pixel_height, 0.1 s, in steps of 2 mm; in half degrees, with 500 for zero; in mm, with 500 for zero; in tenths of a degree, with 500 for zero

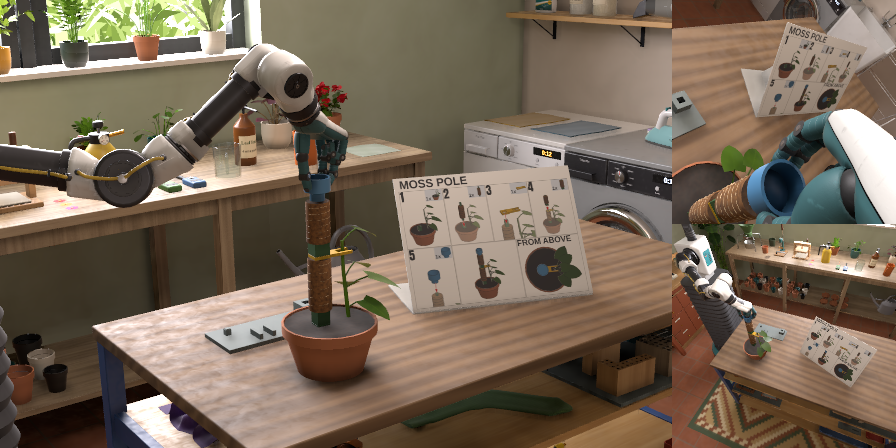R -44 410 1713, 1 100 -2, 52 1 86, 42, tips 16 18 124, 24 74 125, 6 74 126, -10 41 57, -22 41 52. Base. Camera 1636, -1 28 96, 100 2 0

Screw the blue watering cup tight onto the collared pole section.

R316180613501547499485t501511498i499494499m500493498r500501499l500500499 B500500500
